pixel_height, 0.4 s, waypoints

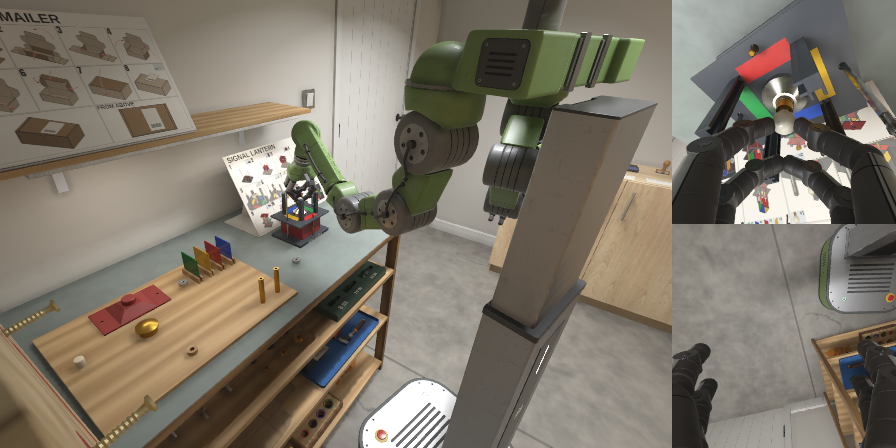R 635 546 1116, 0 100 0, -76 0 -65, 126, tips 18 -74 147, 18 74 147, -18 74 147, -18 -74 147. L -117 488 1108, -15 93 34, -92 0 -40, 14, tips 19 15 146, 18 -15 146, -18 -6 142, -18 5 142. Base. Camera 635, 1 48 88, 100 -3 0

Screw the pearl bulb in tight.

R505213089i500500500m500500500 L298194147501526501486t499486495i500520491m500510496r500490496 B500500500
